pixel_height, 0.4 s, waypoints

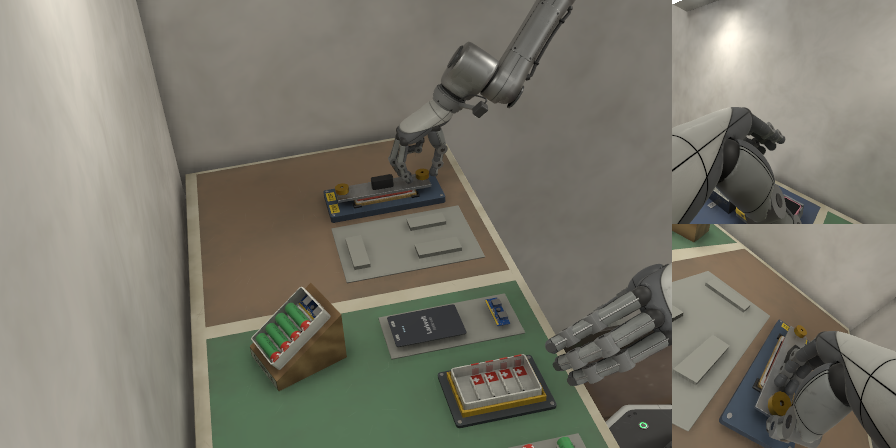R 80 895 1404, 0 100 1, -99 1 -13, 35, tips 14 25 134, 26 76 135, 7 76 136, -11 43 71. L 186 603 620, -80 59 13, 43 41 81, 104, tips 9 10 133, 25 -112 135, 7 -113 135, -11 -113 131. Base. Camera 944, -6 58 81, 99 10 0

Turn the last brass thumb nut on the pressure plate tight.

R421172050499391500500t499500500i500500500m500500500r500501500 L576332340500500500500 B500500500
